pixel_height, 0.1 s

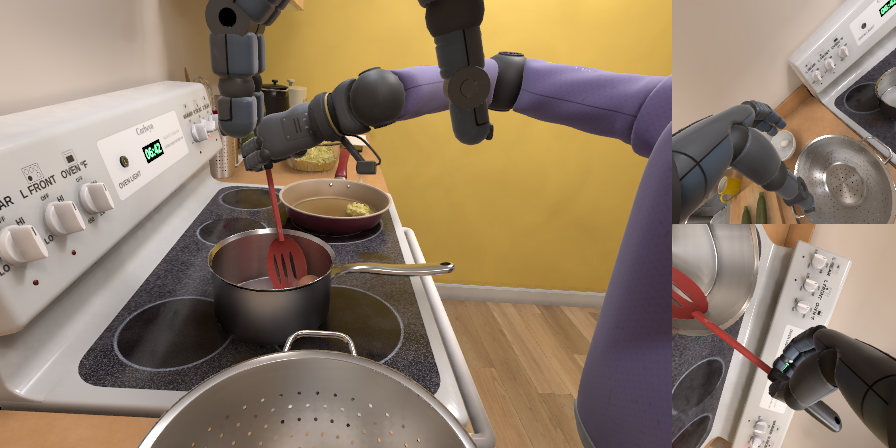R -96 169 613, -43 50 75, -85 5 -52, 13, tips 17 25 105, 26 53 106, 7 53 106. L 12 26 185, 0 100 0, 100 0 0, 83, tips 17 11 104, 26 -92 107, 7 -92 107. Camera 373, 3 41 91, 100 -7 0

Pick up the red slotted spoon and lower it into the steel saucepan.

R272158203500510499487t500524491i500483491m500489495 L358108347500500500500
